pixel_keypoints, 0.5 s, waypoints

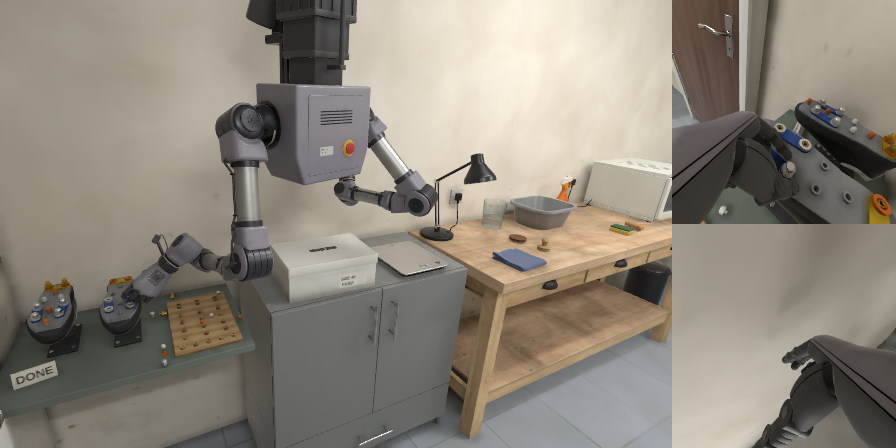R 63 -319 1600, 52 -81 27, -85 -51 12, 96, tips 15 -12 123, 26 105 124, 5 106 125, -16 106 122, -40 102 103. L -633 214 1193, -69 52 49, 23 -49 84, 14, tips 15 -26 125, 22 -66 126, 5 -43 74, -11 -40 66, -27 -38 59. Base. Camera 813, 3 -94 -34

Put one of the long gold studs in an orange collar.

R499417500 L316563503303583506294596500t500500500i500500500m500500500r500500500l500500500 B500500500
